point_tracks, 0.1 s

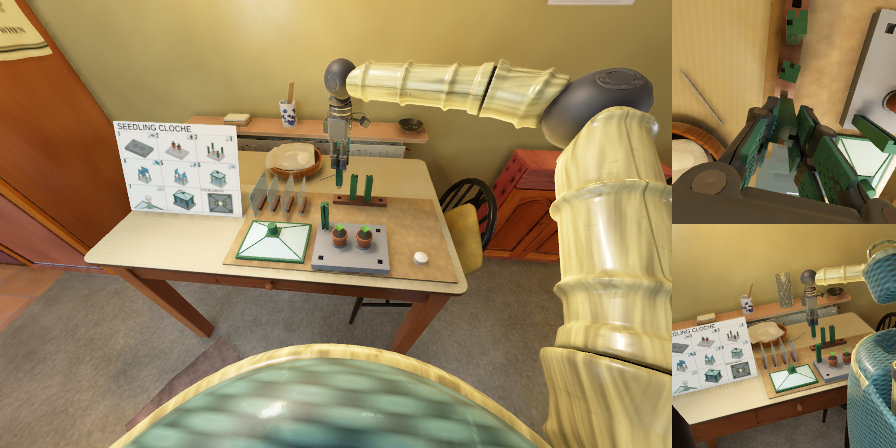R 13 -203 730, 0 69 72, -24 70 -67, 21. Camera 1320, 0 -70 -72
0: (339.5, 123.1, 0.643)
1: (340.3, 157.4, 0.743)
2: (337.4, 163.8, 0.716)

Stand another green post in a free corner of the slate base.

0: (340.7, 106.3, 0.606)
1: (340.8, 146.3, 0.699)
2: (339.3, 149.4, 0.685)
